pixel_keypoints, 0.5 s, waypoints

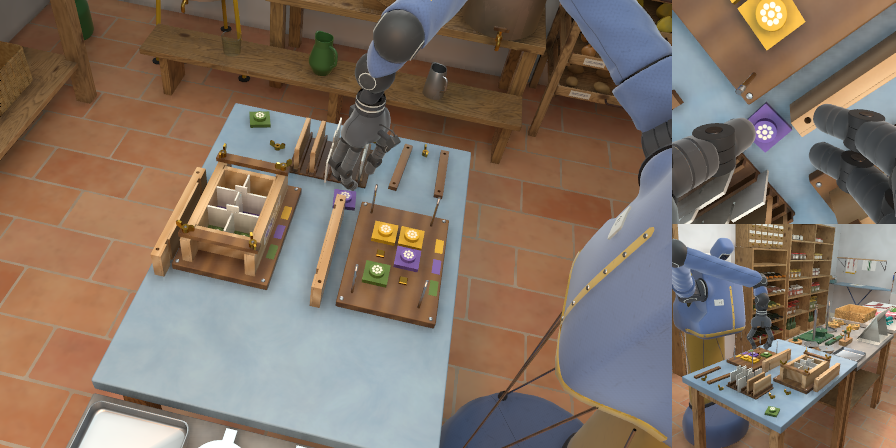R 51 -112 1400, -9 66 75, -77 43 -47, 40, tips 0 -32 176, 15 30 178, -15 30 178. Base. Camera 1108, 9 -66 -75

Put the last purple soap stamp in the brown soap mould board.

R517376573525435559497432577t500500500i500500500m500500500
